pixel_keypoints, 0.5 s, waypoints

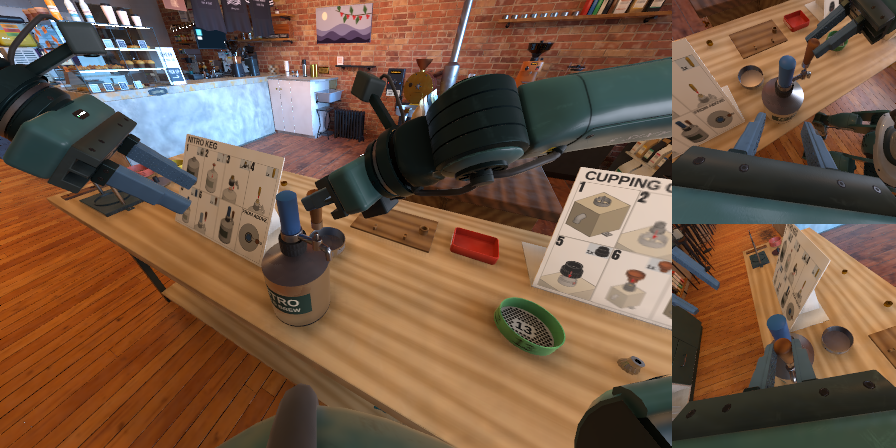R -27 -38 332, -65 17 74, 60 -48 64, 22. L -205 -45 297, 59 45 67, 32 63 -71, 50. Base. Head -8 37. Camera 472, 0 -80 -60

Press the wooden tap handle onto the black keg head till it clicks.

R546417500474466513488454489 L124400406285477421294439430 B500500500
